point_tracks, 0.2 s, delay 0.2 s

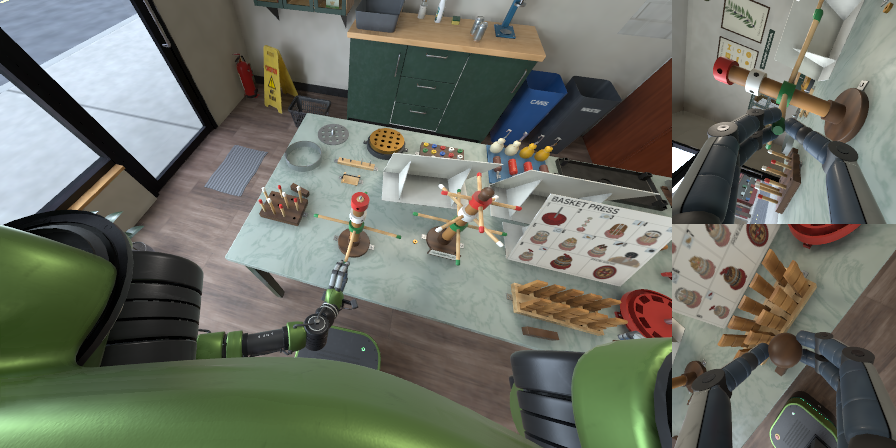R 788 330 599, 29 2 96, 41 90 -14, 28, tips 0 -23 145, 12 22 146, -12 22 146. L 31 148 787, 31 -87 38, 28 47 84, 3, tips 0 8 145, 12 -11 146, -12 -12 146. Base. Camera 898, 0 -50 -86
0: (683.6, 374.5, 0.484)
1: (624.3, 337.6, 0.602)
2: (635.0, 355.2, 0.595)
3: (0.000, -0.023, 0.145)
4: (0.012, 0.022, 0.146)
5: (-0.012, 0.022, 0.146)
10: (333.0, 299.3, 0.741)
11: (344.6, 266.1, 0.796)
12: (343.0, 264.1, 0.777)
13: (0.000, 0.008, 0.145)
14: (0.012, -0.011, 0.146)
15: (-0.012, -0.012, 0.146)
base: (0.000, 0.000, 0.000)

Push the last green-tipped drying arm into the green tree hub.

0: (683.5, 374.4, 0.484)
1: (625.9, 340.3, 0.601)
2: (633.1, 352.3, 0.597)
3: (0.000, -0.004, 0.138)
4: (0.012, 0.006, 0.141)
5: (-0.012, 0.006, 0.141)
10: (333.1, 299.2, 0.742)
11: (344.7, 266.1, 0.798)
12: (343.0, 264.0, 0.777)
13: (0.000, 0.010, 0.145)
14: (0.012, -0.013, 0.146)
15: (-0.012, -0.014, 0.146)
